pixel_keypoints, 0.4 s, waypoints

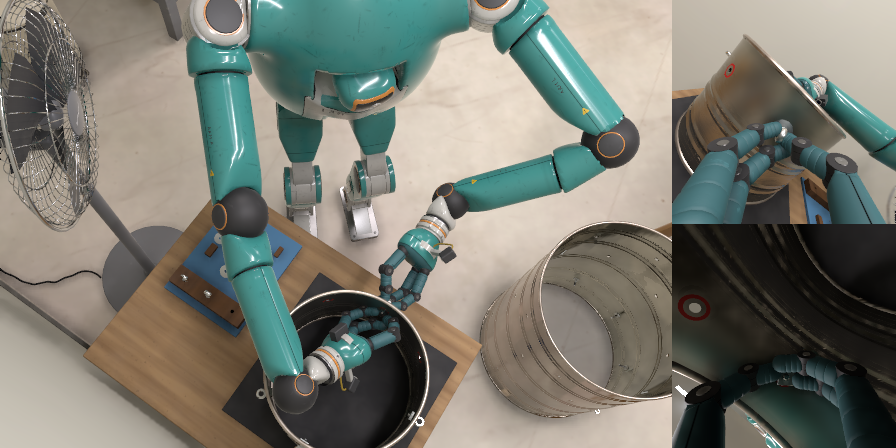R 89 167 1145, 65 -40 64, -72 -9 68, 1, tips 0 -11 131, 12 -2 126, -12 15 131. L 93 137 1151, -55 77 -32, -60 -63 -49, 0, tips 0 4 143, 12 -10 146, -12 2 143. Base. Camera 1253, 4 -36 -93

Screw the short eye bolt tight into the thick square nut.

R505688501552637502546635499t500517487i500497498m500481490 L584537500547608505556617495t500480487i500522490m500512493 B500500500
